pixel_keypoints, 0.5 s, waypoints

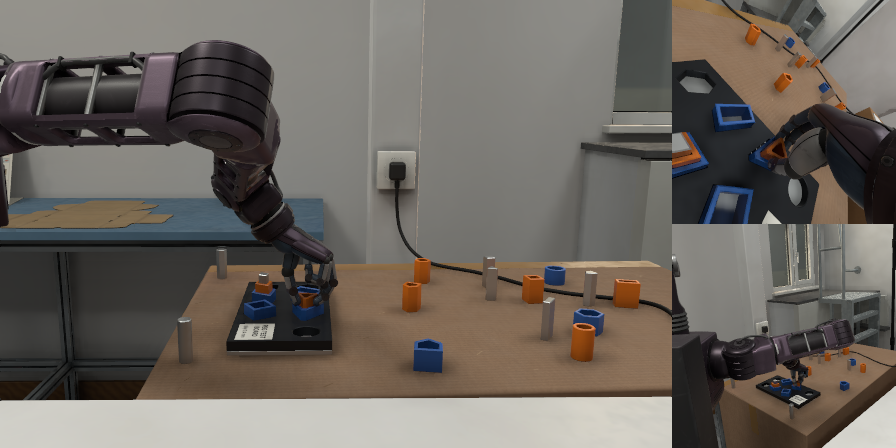R -39 109 887, 0 98 20, 98 -4 21, 20, tips 12 21 105, 20 57 105, 5 49 105, -9 35 50, -18 34 45. Base. Camera 321, 1 -98 -19

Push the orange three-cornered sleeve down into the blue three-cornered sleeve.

R472491500455611498490608502t500492500i500508500m501511500r500500501l500500500 B500500500
